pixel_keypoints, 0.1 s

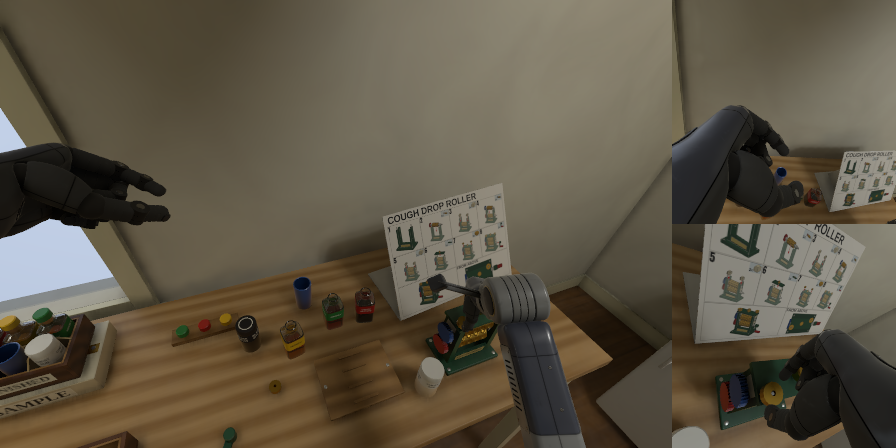R 276 197 651, 0 78 62, 34 -59 73, 18, tips 15 23 124, 15 69 125, 7 43 74, -10 40 66, -22 39 59. L -191 -26 321, 72 21 66, 47 55 -69, 19, tips 15 -23 124, 15 -70 126, 6 -44 74, -10 -40 66, -21 -39 59. Base. Camera 753, 0 -78 -63

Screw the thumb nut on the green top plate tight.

R645580500631650494626623505t500499500i499502500m500500499r500500500l500500500 L150403499318475504316450495t500500501i500500500m500500500r500500499l500500500 B500500500
